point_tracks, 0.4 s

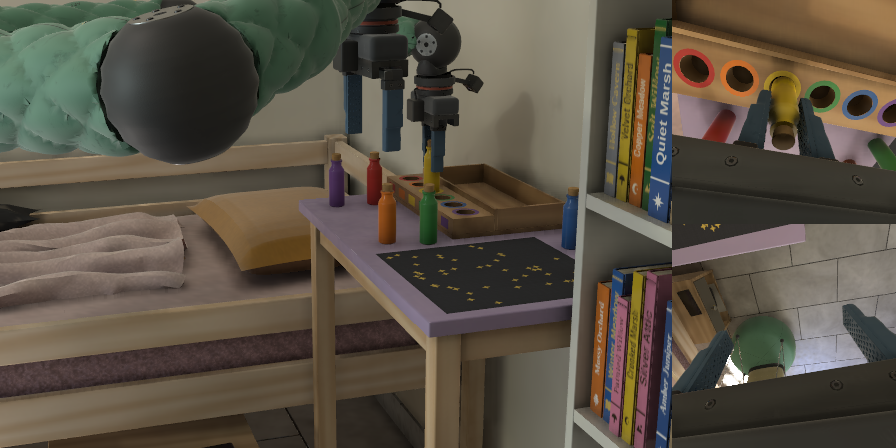R 44 -112 1247, 1 96 27, 35 25 -90, 110. L 169 -106 1776, 1 96 28, 29 26 -92, 26. Base. Camera 1249, -1 -96 -27
0: (371.0, 31.9, 1.215)
1: (351.5, 122.4, 1.306)
2: (392.1, 140.9, 1.189)
10: (433.3, 93.3, 1.743)
11: (437.2, 164.7, 1.755)
12: (427.2, 159.2, 1.798)
base: (0.000, 0.000, 0.000)

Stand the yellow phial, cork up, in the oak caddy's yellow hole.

0: (370.5, 31.5, 1.215)
1: (351.1, 122.2, 1.306)
2: (391.7, 140.5, 1.189)
10: (432.9, 106.2, 1.750)
11: (435.8, 176.7, 1.766)
12: (427.9, 172.1, 1.800)
